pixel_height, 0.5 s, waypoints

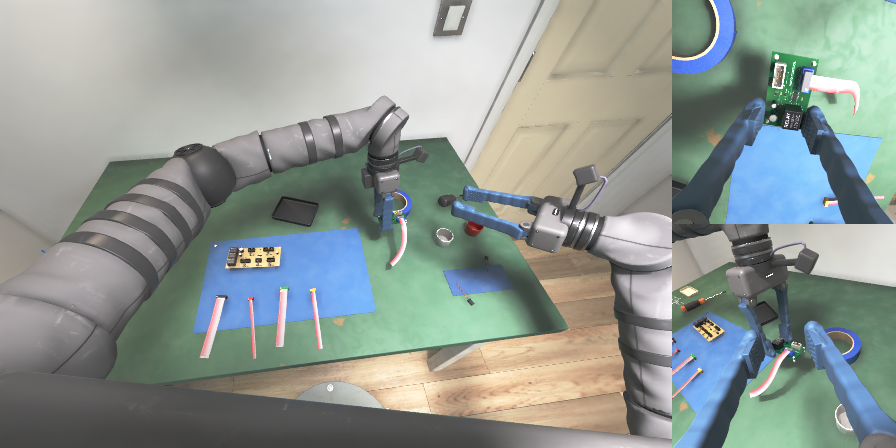R 260 390 361, -75 27 60, 63 5 77, 42. L 120 525 429, 12 98 -12, 15 -14 -98, 38. Camera 620, 0 79 62, 100 0 0

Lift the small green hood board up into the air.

R432184221503507481475 L392209136481462485462
